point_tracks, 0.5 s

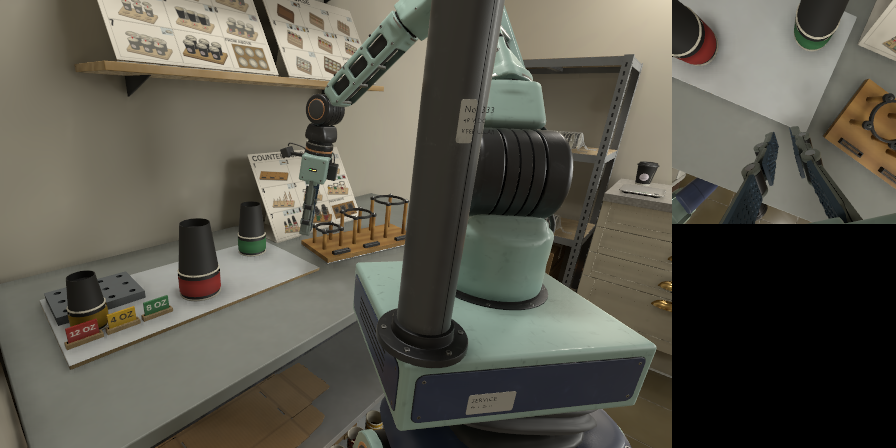R -74 2 908, -18 91 36, 11 -35 93, 21. Camera 445, 4 -94 -33
0: (313.2, 177.9, 0.864)
1: (304.2, 226.6, 0.889)
2: (307.2, 220.8, 0.927)

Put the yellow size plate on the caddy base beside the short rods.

0: (272.3, 189.0, 0.784)
1: (266.3, 243.2, 0.804)
2: (266.6, 236.1, 0.842)
